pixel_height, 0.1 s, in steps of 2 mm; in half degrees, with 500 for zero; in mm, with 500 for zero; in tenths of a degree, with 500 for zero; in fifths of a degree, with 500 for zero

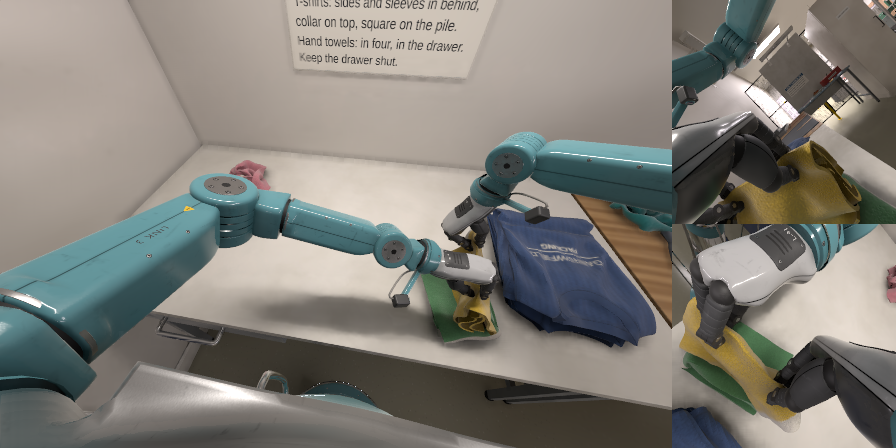R 310 429 297, 55 83 -10, -81 56 15, 2, tips 16 30 126, 21 47 125, 3 47 125. L 288 430 183, 58 81 -10, -80 59 14, 4, tips 14 -31 124, 21 -48 125, 3 -51 128. Base. Head 10 50. Camera 1395, 0 77 64, 100 0 0

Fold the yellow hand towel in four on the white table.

R462244481500500499498t505544479i496476486m502488493 L472292480499500499497t506462482i496525486m503517490 B500500500
